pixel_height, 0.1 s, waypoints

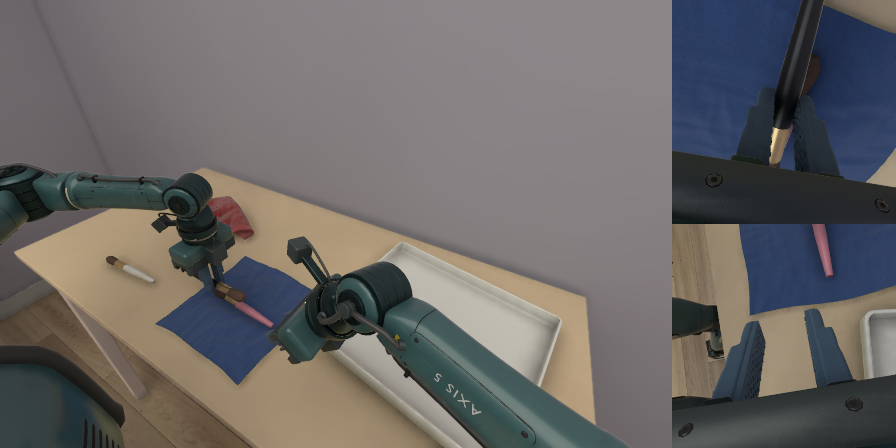R -73 399 294, -55 75 37, 54 -1 84, 32. L -248 480 463, 0 100 0, 50 0 87, 16. Base. Camera 548, 1 58 82, 100 -1 0

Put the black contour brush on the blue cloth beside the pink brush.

R283326148500499500500 L222297056499498499493 B500500500
